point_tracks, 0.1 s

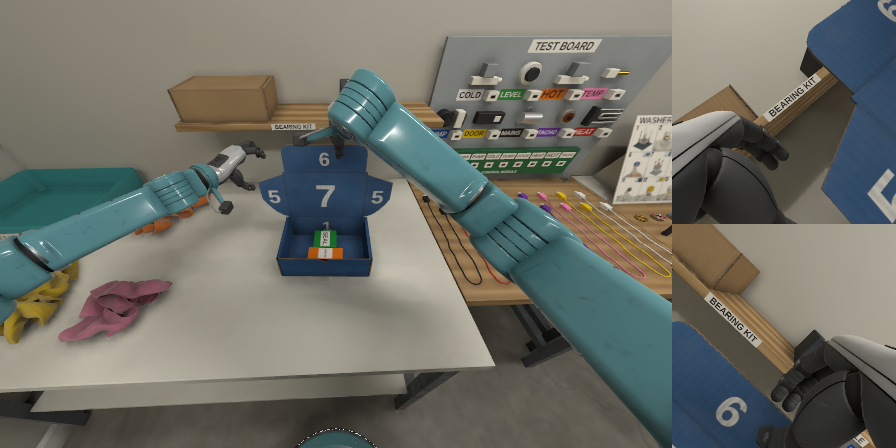R 4 -177 510, -3 35 94, -7 -93 35, 26, tips 15 27 124, 21 67 125, 5 68 125. L -219 -145 612, 27 6 96, -27 96 2, 75, tips 15 -2 125, 21 -92 126, 4 -92 125. Base. Head 0 44. Camera 1328, 0 -72 -70
0: (339.3, 99.3, 0.397)
1: (337.3, 153.5, 0.502)
2: (335.8, 137.1, 0.518)
3: (0.015, 0.027, 0.124)
4: (0.021, 0.067, 0.125)
5: (0.005, 0.068, 0.125)
10: (221.5, 154.8, 0.497)
11: (250.1, 186.9, 0.613)
12: (259.4, 153.2, 0.611)
13: (0.015, -0.002, 0.125)
14: (0.021, -0.092, 0.126)
15: (0.004, -0.092, 0.125)
base: (0.000, 0.000, 0.000)
head: (0.000, 0.769)

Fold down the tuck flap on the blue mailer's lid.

0: (339.2, 106.2, 0.404)
1: (337.1, 156.8, 0.510)
2: (336.0, 143.2, 0.523)
3: (0.015, 0.030, 0.124)
4: (0.021, 0.063, 0.125)
5: (0.005, 0.063, 0.125)
10: (221.4, 154.8, 0.497)
11: (250.1, 186.8, 0.613)
12: (259.3, 153.3, 0.611)
head: (0.002, 0.768)
